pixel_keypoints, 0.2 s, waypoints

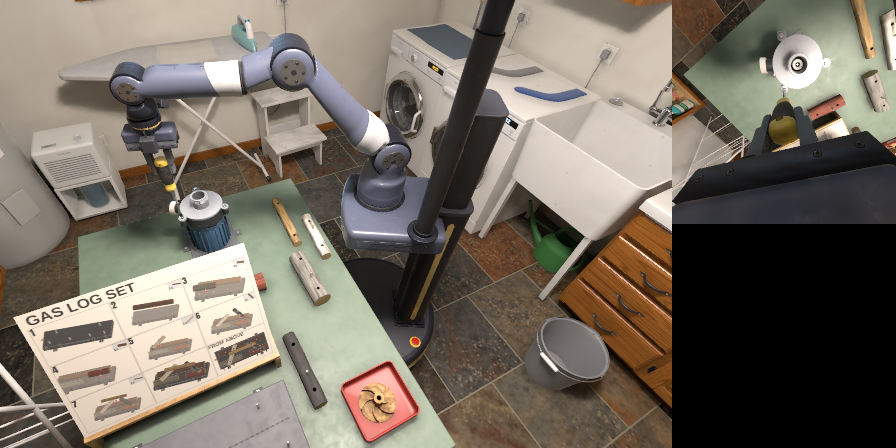R -439 -141 910, -5 68 73, 98 -10 16, 31. Base. Camera 1724, 5 -68 -74

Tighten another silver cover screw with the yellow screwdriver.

R314358503323415511337421494
